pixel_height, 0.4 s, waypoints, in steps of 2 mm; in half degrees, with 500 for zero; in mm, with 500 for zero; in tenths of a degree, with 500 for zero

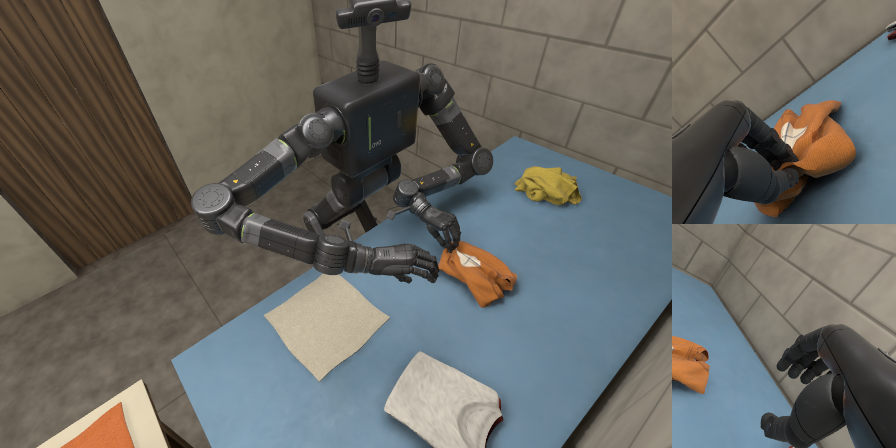R 131 689 538, 57 82 0, 82 -57 -1, 47, tips 15 16 124, 21 78 126, 4 78 125, -13 78 122, -28 80 110. L 273 865 767, 38 82 -44, -53 58 62, 0, tips 14 -38 125, 20 -52 126, 4 -51 126, -13 -47 122, -28 -49 109. Base. Camera 1712, -6 69 72, 100 9 0

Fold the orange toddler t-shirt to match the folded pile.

R418272511500500500499t500500500m500500500r500499501l500500500 L448246425507500506525t501516500i500480501m500479500r498473501l498476502
